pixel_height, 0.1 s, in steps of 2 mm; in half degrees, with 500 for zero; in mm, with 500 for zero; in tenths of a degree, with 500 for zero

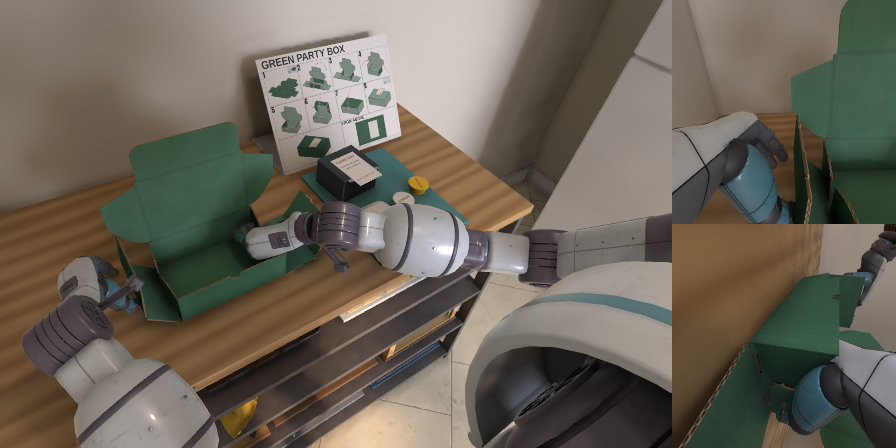R -114 762 713, -37 53 76, -88 7 -47, 0, tips 18 47 152, 30 65 154, 6 64 154. L -343 729 513, 19 85 48, 77 17 -61, 59, tips 19 -18 153, 30 -98 155, 6 -98 154. Base. Camera 1650, 7 71 70, 100 -9 0

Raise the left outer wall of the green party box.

R256234437504500502500t506523492i499487494m501493497 L131279465502497507501t505501501i500500500 B500500500
